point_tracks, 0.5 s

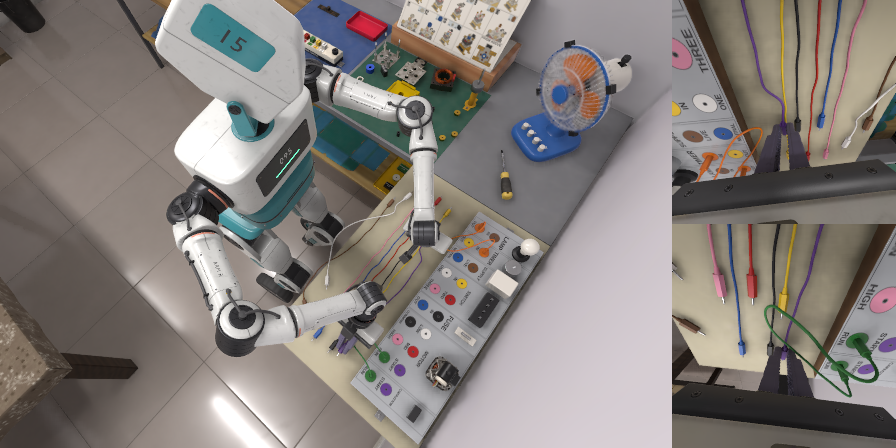R 22 345 1011, -22 67 71, 76 57 -31, 12. L 297 37 1127, 31 5 95, -80 -53 29, 12. Base. Camera 1096, -6 -40 -91
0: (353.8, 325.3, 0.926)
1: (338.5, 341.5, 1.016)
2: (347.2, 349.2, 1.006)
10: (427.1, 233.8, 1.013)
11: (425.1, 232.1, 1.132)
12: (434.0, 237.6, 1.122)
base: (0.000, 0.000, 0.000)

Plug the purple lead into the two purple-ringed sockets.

0: (322.4, 313.9, 0.891)
1: (320.0, 325.4, 0.996)
2: (325.3, 330.3, 0.989)
10: (418.5, 210.6, 0.973)
11: (413.6, 222.0, 1.089)
12: (419.4, 225.4, 1.083)
